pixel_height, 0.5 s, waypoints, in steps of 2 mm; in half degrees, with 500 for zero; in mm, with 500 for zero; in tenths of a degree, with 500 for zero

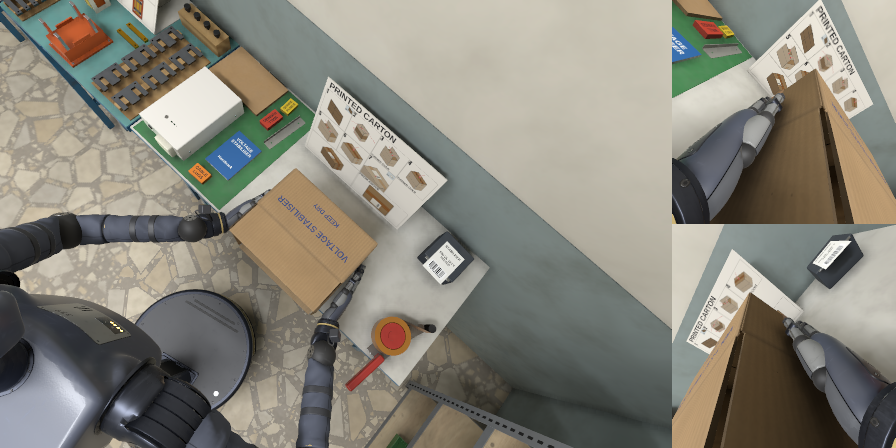R 109 1007 155, -39 11 91, 91 23 36, 28, tips 56 104 75, 27 144 97, 4 150 107, -18 145 98, -40 124 84. L -45 1004 297, 94 11 -31, -29 -22 -93, 29, tips 56 -104 74, 26 -143 97, 4 -154 102, -18 -145 97, -40 -123 85. Base. Camera 1969, 12 95 28, 99 -13 0

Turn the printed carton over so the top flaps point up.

R323267480507500494501m500504495r500500500l500501498 L279224480506499494499t502501500m501502500r500500500l500499499
